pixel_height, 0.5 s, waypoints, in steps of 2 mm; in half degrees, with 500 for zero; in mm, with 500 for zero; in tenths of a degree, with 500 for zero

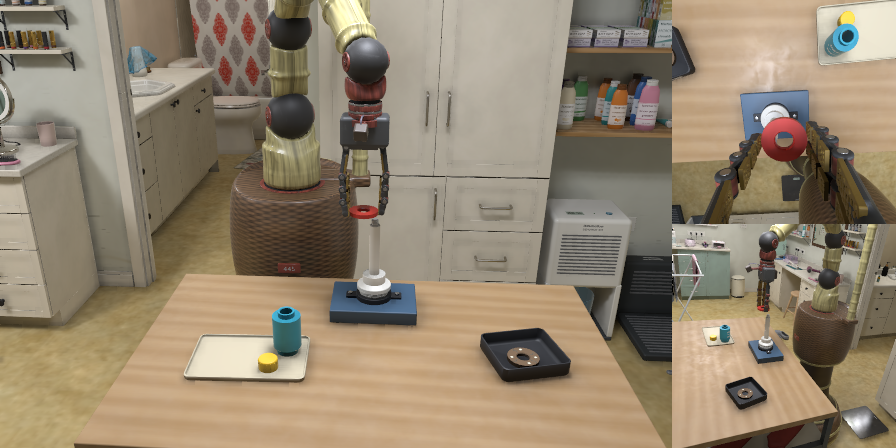R 52 434 1142, 0 100 0, -100 0 9, 56. Base. Camera 1545, 0 39 92, 100 1 0

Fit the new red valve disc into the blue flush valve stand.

R375203552501482500494 B500500500
